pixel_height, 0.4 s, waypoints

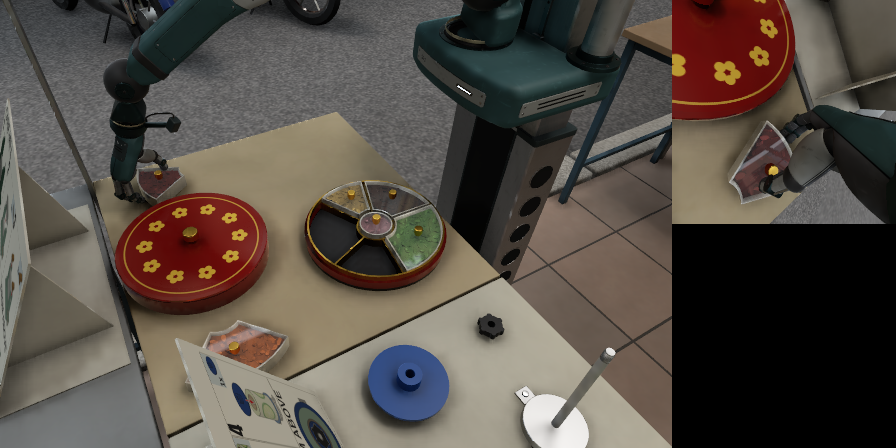R -388 663 797, 15 88 45, -58 45 -68, 67, tips 14 6 125, 24 88 126, 7 88 125. Base. Camera 701, 0 70 71, 100 -1 0

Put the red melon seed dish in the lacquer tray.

R147164074486534516476t501512500i500486500m500484500 B500500500
